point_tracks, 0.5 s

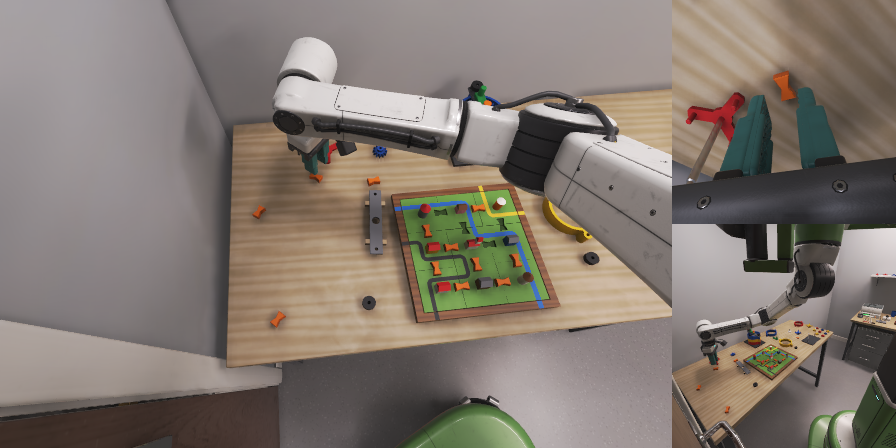R -41 -130 697, 0 42 91, -59 73 -34, 24. Base. Head -30 65. Camera 646, 0 -42 -91
0: (311.7, 120.9, 0.588)
1: (321.7, 154.2, 0.704)
2: (308.8, 168.1, 0.689)
base: (0.000, 0.000, 0.000)
head: (-0.524, 1.135)

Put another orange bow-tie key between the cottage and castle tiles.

0: (310.2, 122.4, 0.595)
1: (319.9, 154.8, 0.712)
2: (307.5, 168.6, 0.697)
head: (-0.525, 1.133)
